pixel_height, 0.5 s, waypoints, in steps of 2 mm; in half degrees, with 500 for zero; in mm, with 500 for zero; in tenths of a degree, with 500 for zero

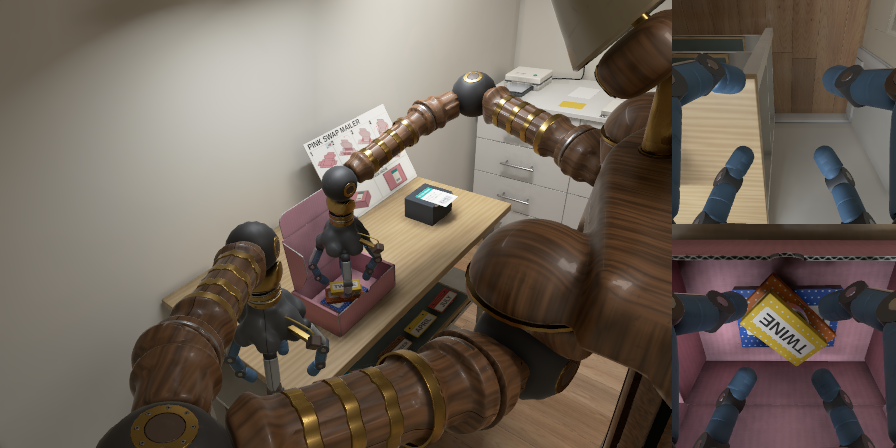R -53 806 992, -4 100 4, -100 -3 -9, 87, tips 0 -54 178, 52 0 179, 0 53 179, -51 0 179. L -168 706 609, 0 100 0, 5 0 -100, 93, tips 0 56 179, 56 0 179, 0 -56 179, -56 0 179. Base. Camera 1683, -5 54 84, 100 10 0

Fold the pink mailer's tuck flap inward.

R366263467501500502493t500506500i495500500m500495500r505500499 L281370489500500500499i500500500m500500500r500500500 B500500500
